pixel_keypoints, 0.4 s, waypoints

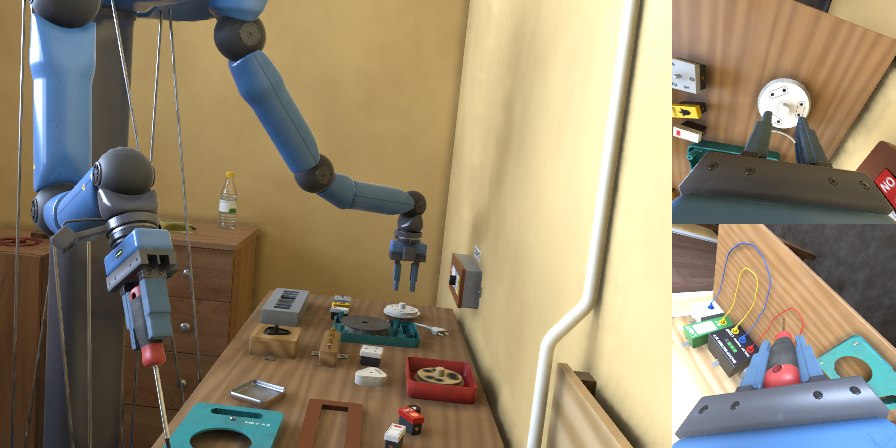R -226 135 844, 26 90 -35, -63 43 64, 33. L 186 168 1873, -8 99 13, 100 8 3, 34. Base. Camera 489, 9 -99 -14

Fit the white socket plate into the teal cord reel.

R301530500320658513312666488 L569553504574618504555616504 B500500500
